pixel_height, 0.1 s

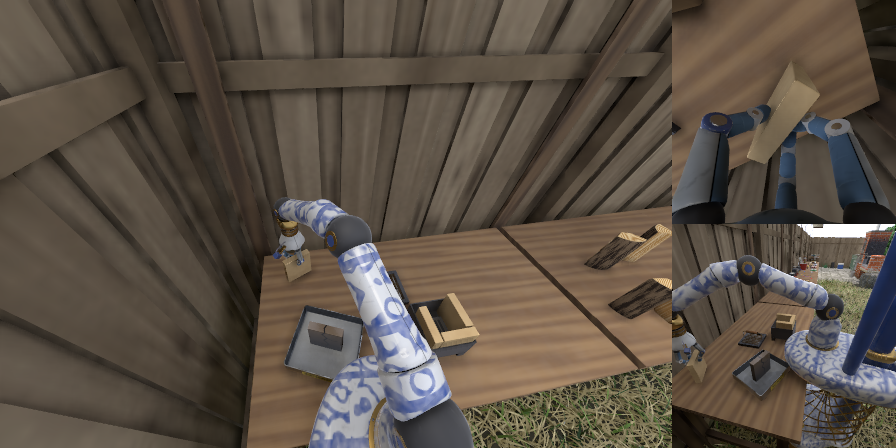R -160 701 568, 1 100 0, -58 0 81, 16, tips 0 -25 146, 6 10 141, -6 10 141. Base. Camera 813, 0 67 74, 100 0 0

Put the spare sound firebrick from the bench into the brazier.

R296251153500502500485t500529485i484482485m515481485 B500500500
